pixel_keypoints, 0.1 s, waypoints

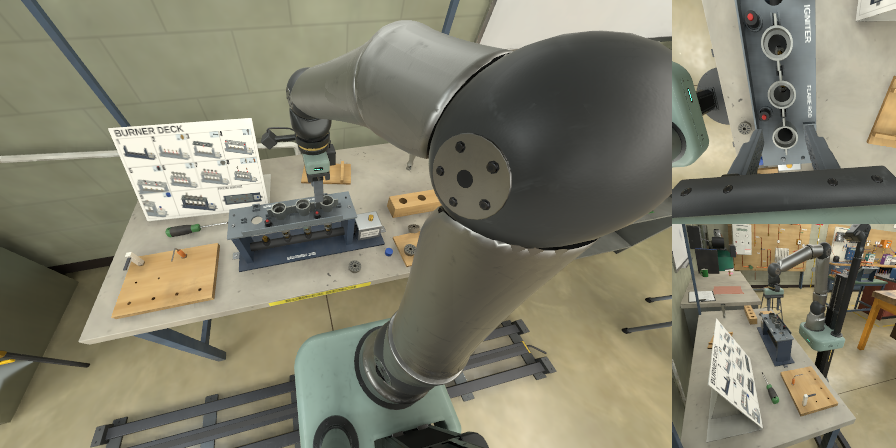R -48 -87 570, 0 61 79, -22 -77 60, 48. Base. Camera 635, 0 -60 -80

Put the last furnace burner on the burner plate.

R477385499483462501478433500 B501413500
